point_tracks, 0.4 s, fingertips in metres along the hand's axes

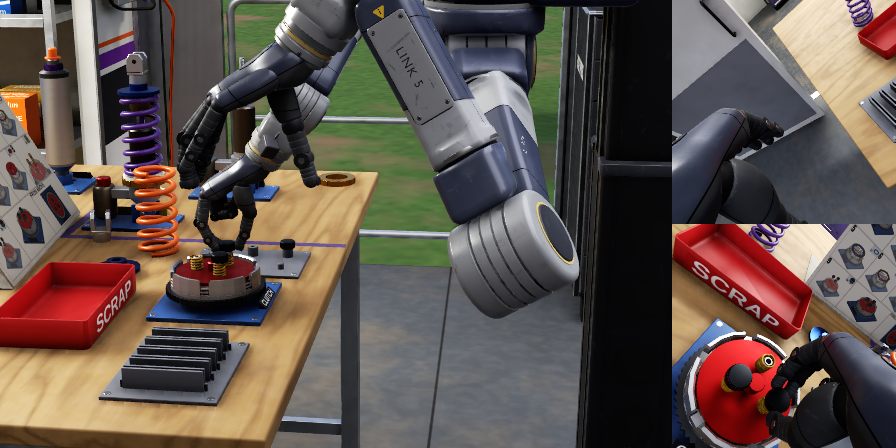R -164 27 1693, 2 96 29, -99 -2 13, 18, tips 14 30 124, 24 64 125, 6 63 124, -10 40 64, -21 39 58. L -84 -50 1122, 1 96 29, 99 3 -14, 96, tips 15 12 123, 21 -106 124, 4 -106 125, -13 -107 122, -28 -104 102. Base. Camera 603, -1 -96 -29
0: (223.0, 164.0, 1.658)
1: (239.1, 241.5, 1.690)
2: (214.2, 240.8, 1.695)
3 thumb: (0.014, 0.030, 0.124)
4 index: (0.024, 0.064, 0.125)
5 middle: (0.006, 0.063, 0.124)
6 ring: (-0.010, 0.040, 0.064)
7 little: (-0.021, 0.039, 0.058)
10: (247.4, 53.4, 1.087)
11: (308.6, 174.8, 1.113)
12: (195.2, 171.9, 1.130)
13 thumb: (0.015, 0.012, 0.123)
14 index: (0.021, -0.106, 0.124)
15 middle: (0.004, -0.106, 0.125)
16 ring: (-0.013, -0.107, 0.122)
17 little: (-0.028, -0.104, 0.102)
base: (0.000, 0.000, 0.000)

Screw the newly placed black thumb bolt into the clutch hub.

0: (222.1, 163.9, 1.656)
1: (228.3, 242.9, 1.683)
2: (222.2, 239.2, 1.700)
3 thumb: (0.018, 0.052, 0.116)
4 index: (0.022, 0.053, 0.121)
5 middle: (0.006, 0.052, 0.121)
6 ring: (-0.010, 0.040, 0.060)
7 little: (-0.021, 0.039, 0.055)
10: (247.0, 53.7, 1.086)
11: (308.1, 175.2, 1.113)
12: (194.7, 172.2, 1.129)
